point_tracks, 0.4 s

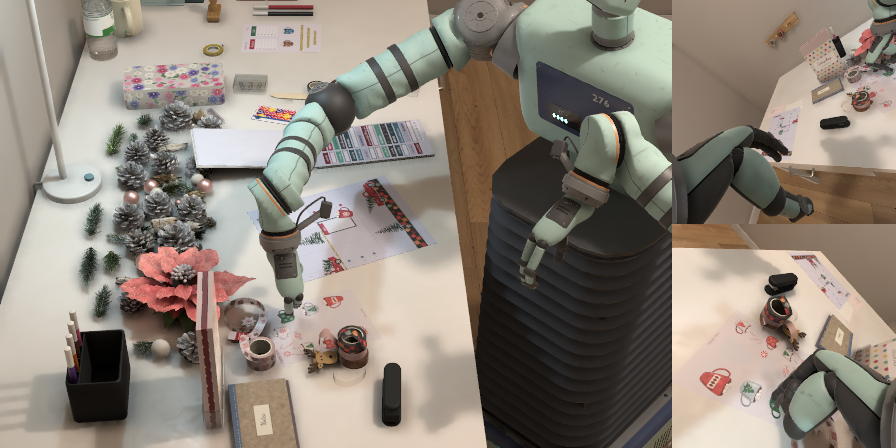R -67 129 1828, 2 53 85, 9 84 -53, 0, tips 18 37 67, 14 40 105, 5 37 63. L 293 61 1581, 0 77 64, 70 -45 54, 57, tips 12 -4 104, 18 -74 105, 3 -74 105. Camera 1300, 0 -77 -64
0: (289.6, 265.5, 1.726)
1: (293.4, 296.5, 1.833)
2: (294.2, 307.3, 1.823)
3: (0.018, 0.037, 0.067)
4: (0.014, 0.040, 0.105)
5: (0.005, 0.037, 0.063)
10: (553.5, 200.1, 1.504)
11: (559.1, 253.6, 1.602)
12: (526.0, 279.6, 1.560)
13: (0.012, -0.004, 0.104)
14: (0.018, -0.074, 0.105)
15: (0.003, -0.074, 0.105)

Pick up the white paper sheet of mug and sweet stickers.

0: (290.6, 270.1, 1.733)
1: (294.2, 300.8, 1.840)
2: (295.1, 311.6, 1.829)
3: (0.018, 0.037, 0.068)
10: (553.6, 200.1, 1.504)
11: (559.1, 253.6, 1.602)
12: (526.1, 279.6, 1.560)
13: (0.013, -0.004, 0.104)
14: (0.017, -0.073, 0.105)
15: (0.004, -0.074, 0.105)
